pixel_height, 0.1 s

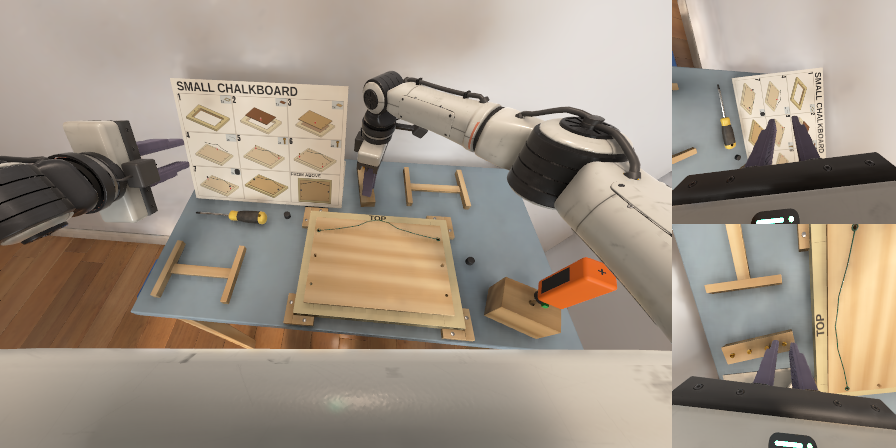R 88 513 452, 0 100 -1, -34 -1 -94, 21. L -295 318 362, 1 52 85, 1 -85 52, 30. Base. Head 0 57. Camera 569, 0 84 55, 100 0 0

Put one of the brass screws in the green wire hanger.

R367189049501500500500 L176153251 B500500500
